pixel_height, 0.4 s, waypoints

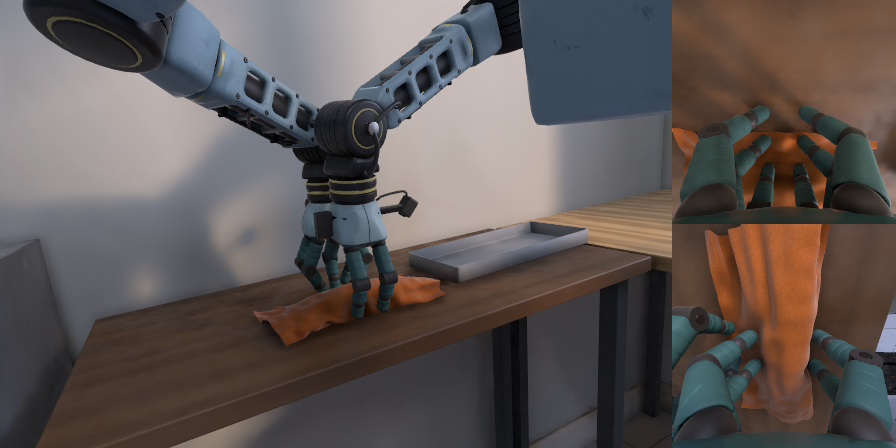R 10 192 494, -4 99 11, 37 12 -92, 54, tips 19 -35 131, 19 35 131, -19 35 131, -19 -35 131. L -22 200 573, -2 100 5, 93 0 38, 29, tips 19 23 131, 19 -23 131, -19 -23 131, -19 23 131. Base. Camera 216, -2 18 98, 99 11 0

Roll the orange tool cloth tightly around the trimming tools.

R357293025500500500499t500501500i500500500m500500500r500500500 L330279016500500500501t500500500i500500500m500500500r500500500 B500500500
